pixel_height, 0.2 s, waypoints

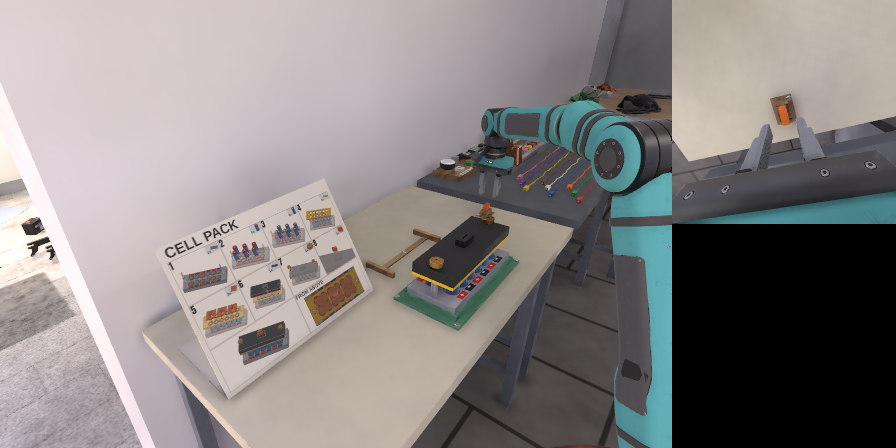R 471 523 1179, -1 100 -1, -72 0 70, 34. Base. Camera 605, -2 46 89, 100 5 0

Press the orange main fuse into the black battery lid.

R487193073501497500500 B500500500
